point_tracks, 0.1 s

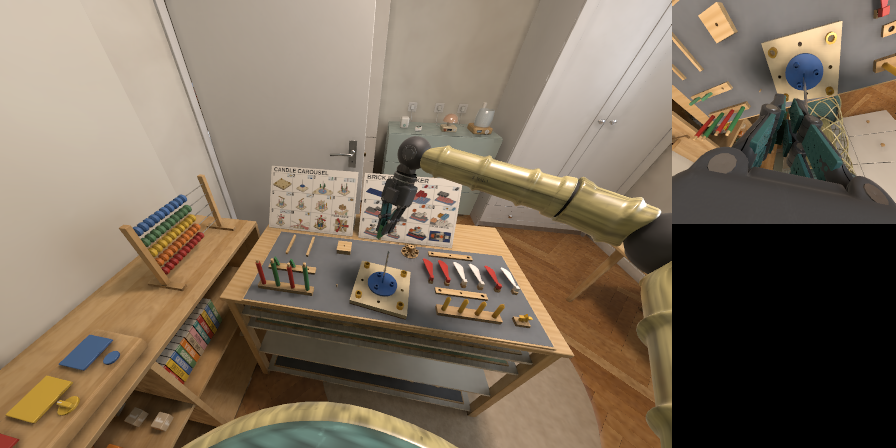R 156 10 705, -24 87 43, 67 47 -58, 9. Base. Camera 704, 0 -79 -61
0: (398.4, 190.5, 0.653)
1: (381.0, 223.9, 0.713)
2: (388.4, 228.3, 0.697)
base: (0.000, 0.000, 0.000)

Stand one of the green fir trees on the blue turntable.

0: (409.1, 190.5, 0.634)
1: (393.1, 226.7, 0.687)
2: (399.0, 229.4, 0.677)
